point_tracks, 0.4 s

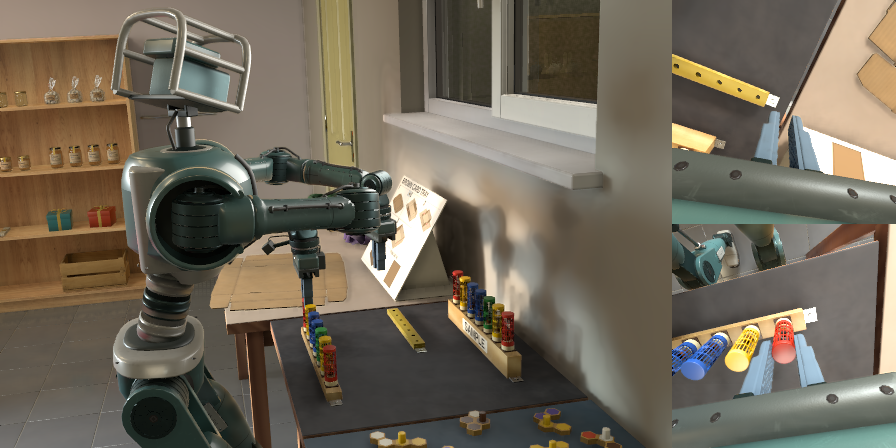R -67 180 1761, 4 97 23, -18 -22 96, 24. L 110 103 1911, 4 97 23, -34 -20 92, 12. Base. Camera 670, -5 -97 -23
0: (304.0, 250.5, 1.732)
1: (307.8, 302.9, 1.739)
2: (305.2, 296.8, 1.782)
10: (376.8, 217.5, 1.883)
11: (375.7, 261.9, 1.925)
12: (380.7, 265.1, 1.896)
base: (0.000, 0.000, 0.000)

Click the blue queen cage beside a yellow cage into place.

0: (304.0, 250.6, 1.732)
1: (308.3, 304.0, 1.732)
2: (304.8, 295.9, 1.789)
10: (376.8, 217.5, 1.883)
11: (375.8, 261.9, 1.925)
12: (380.7, 265.0, 1.896)
